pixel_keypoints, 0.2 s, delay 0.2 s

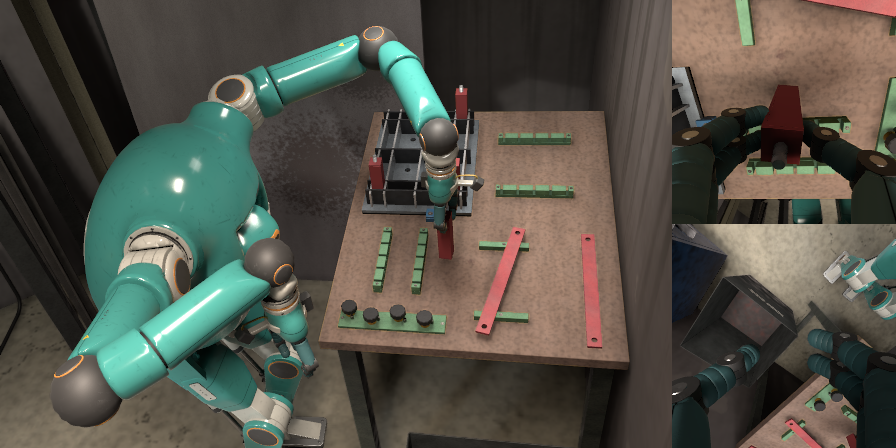R -62 222 1241, 14 71 69, -53 -54 66, 39, tips 0 -29 146, 12 27 147, -12 27 147. L 231 -7 1593, 15 67 72, -29 73 -62, 22, tips 0 19 145, 12 -20 147, -12 -20 146. Base. Camera 1267, -14 -71 -69

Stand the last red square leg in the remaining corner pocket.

R448630500472717499452680501t500500500i500500500m500500500 L598398506600466509602453503t500468482i500527487m500528488 B500500500
